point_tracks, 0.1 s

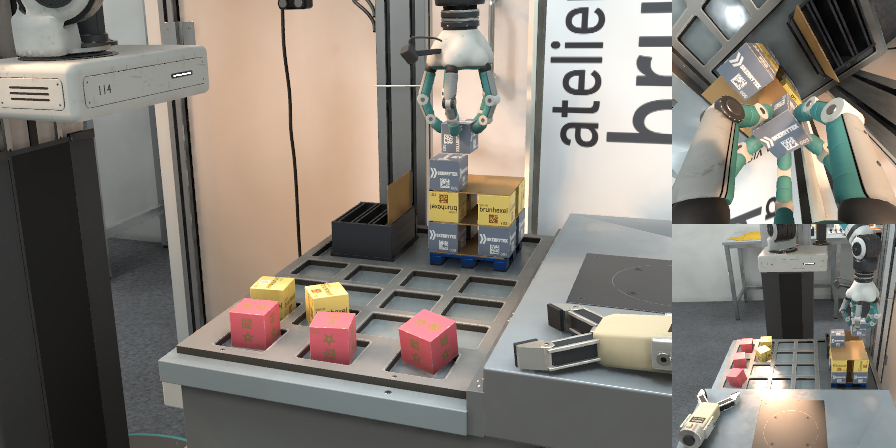R 201 -162 1358, 5 96 28, 41 -27 87, 48, tips 0 -32 147, 30 -10 146, 18 26 146, -18 26 146, -29 -10 146. Base. Camera 446, -4 -96 -28
0: (459.2, 46.4, 1.325)
1: (453.7, 125.8, 1.328)
2: (465.4, 118.8, 1.388)
3: (0.000, -0.032, 0.147)
4: (0.030, -0.010, 0.146)
5: (0.018, 0.026, 0.146)
6: (-0.018, 0.026, 0.146)
7: (-0.029, -0.010, 0.146)
base: (0.000, 0.000, 0.000)

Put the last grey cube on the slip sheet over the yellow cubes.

0: (459.2, 65.4, 1.333)
1: (455.2, 143.3, 1.343)
2: (463.9, 137.1, 1.390)
3: (0.000, -0.023, 0.143)
4: (0.018, -0.006, 0.142)
5: (0.014, 0.017, 0.142)
6: (-0.014, 0.015, 0.142)
7: (-0.017, -0.006, 0.141)
